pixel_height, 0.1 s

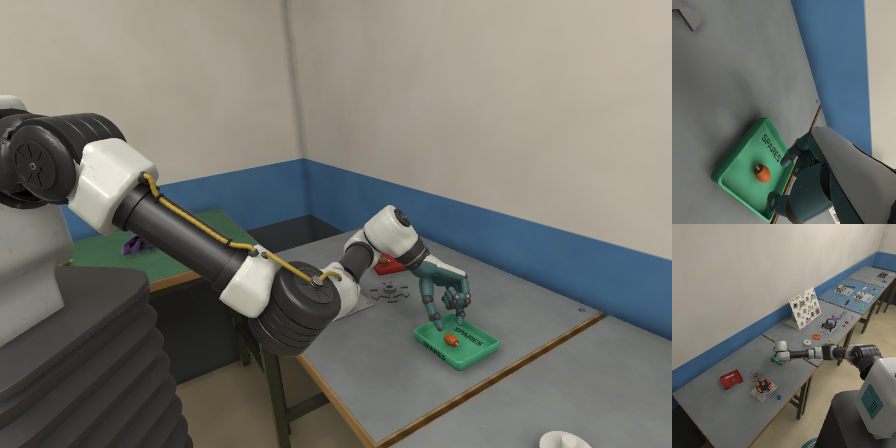R 182 472 685, 11 84 -54, 88 18 45, 21, tips 15 22 124, 15 72 126, 6 44 74, -10 40 66, -21 39 60. Base. Camera 526, -3 34 94, 100 9 0

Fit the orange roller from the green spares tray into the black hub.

R449320054500500500499t500500500i500500500m500500500r500500499l500500500 B500500500
